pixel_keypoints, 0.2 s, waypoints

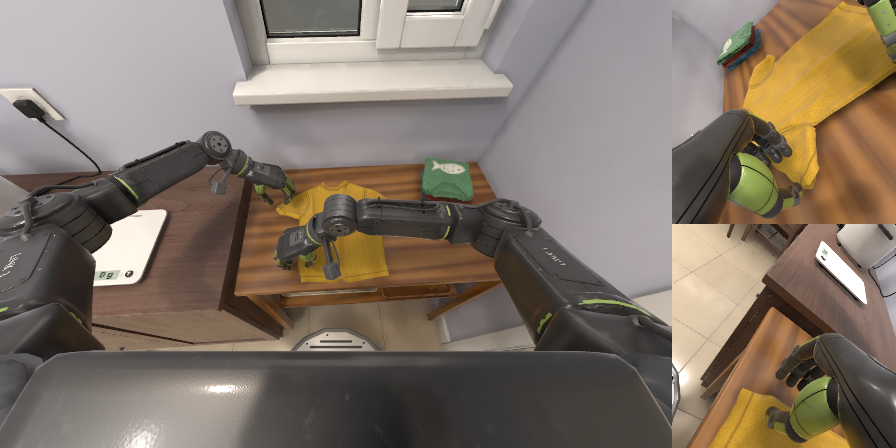R -97 104 590, -1 53 85, -100 3 -3, 32, tips 15 23 124, 21 70 125, 4 70 125, -12 71 122, -27 73 109. L -174 -71 695, 4 52 85, -100 9 0, 31, tips 15 -23 124, 21 -69 125, 4 -70 125, -13 -70 122, -28 -90 109. Base. Head 0 57. Camera 597, 0 -54 -84

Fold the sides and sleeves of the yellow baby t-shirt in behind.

R456530516470560515453561513t500499500i501500500m500500500r500500500l500500500 L430426512435469511448466511t500493499i500504499m500502499r500500500l500516500 B500500500
